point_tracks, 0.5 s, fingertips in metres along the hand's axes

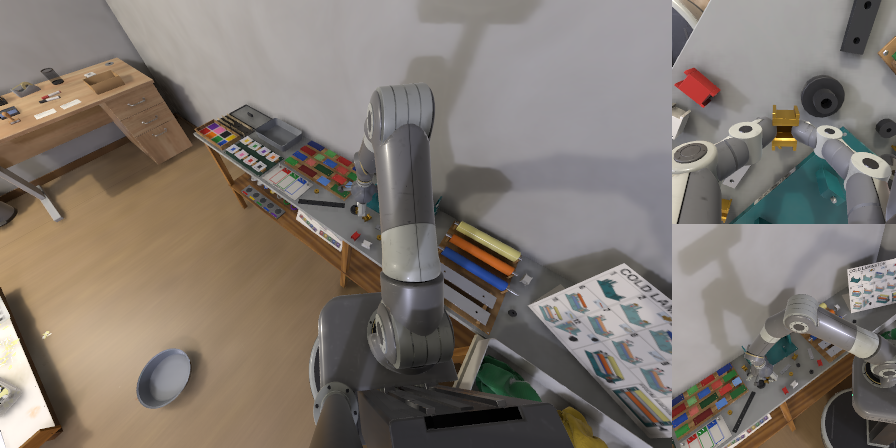R 111 -69 1022, 0 54 84, 2 -84 54, 13, tips 0 -19 175, 30 107 170, 0 18 177, -30 107 170. Base. Camera 897, 0 -54 -84
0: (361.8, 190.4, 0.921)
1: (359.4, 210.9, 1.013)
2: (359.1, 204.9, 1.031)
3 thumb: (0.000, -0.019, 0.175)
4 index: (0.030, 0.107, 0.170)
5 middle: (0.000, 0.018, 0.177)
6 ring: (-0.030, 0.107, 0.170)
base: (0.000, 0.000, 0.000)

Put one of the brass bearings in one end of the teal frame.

0: (376.9, 162.7, 0.908)
1: (373.9, 184.7, 1.003)
2: (371.3, 181.8, 1.013)
3 thumb: (0.000, -0.005, 0.169)
4 index: (0.030, 0.095, 0.176)
5 middle: (0.000, -0.005, 0.167)
6 ring: (-0.030, 0.099, 0.175)
